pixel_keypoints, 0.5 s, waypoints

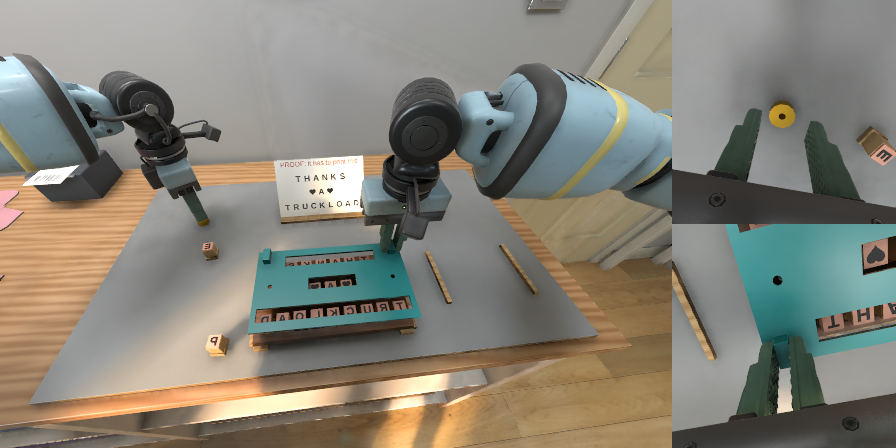R 93 33 413, 0 68 73, -100 7 -7, 11. L -285 -32 502, 0 69 72, 58 59 -56, 37. Base. Head 0 47. Camera 1223, 0 -68 -73

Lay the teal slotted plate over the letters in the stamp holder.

R565447513557528510546530510 L333398497365487498358464498 B500500500 E499500
